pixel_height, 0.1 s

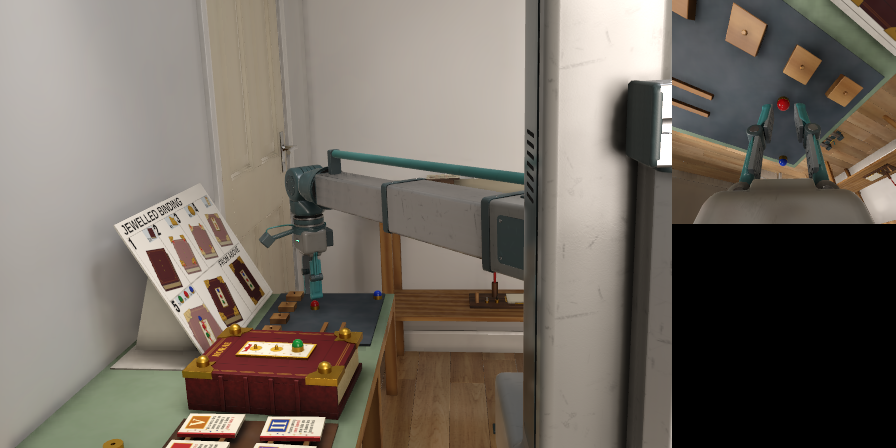R -73 460 1421, 0 100 0, -37 0 93, 27. Camera 510, -1 22 98, 100 5 0

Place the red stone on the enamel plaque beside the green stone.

R314295034
